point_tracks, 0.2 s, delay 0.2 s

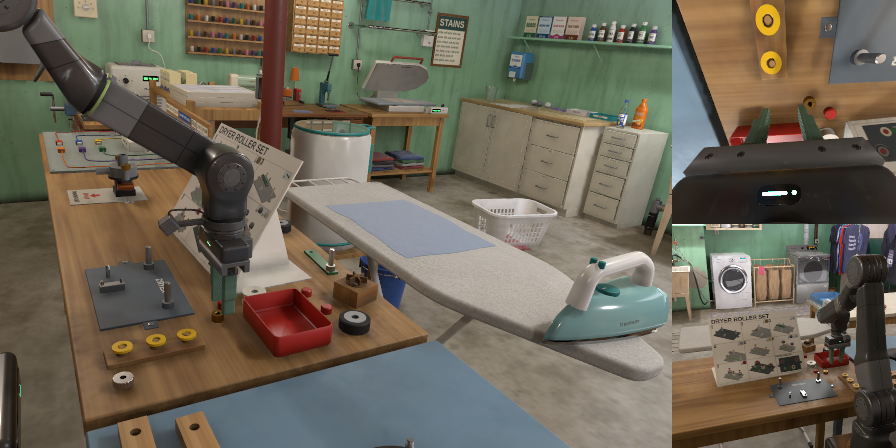R -191 129 884, -9 94 34, -52 -33 79, 40. Base. Camera 501, 9 -94 -34
0: (222.8, 233.1, 0.843)
1: (228.3, 307.3, 0.860)
2: (215.8, 291.5, 0.907)
base: (0.000, 0.000, 0.000)

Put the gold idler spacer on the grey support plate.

0: (218.0, 219.0, 0.878)
1: (226.4, 289.8, 0.899)
2: (208.7, 276.8, 0.939)
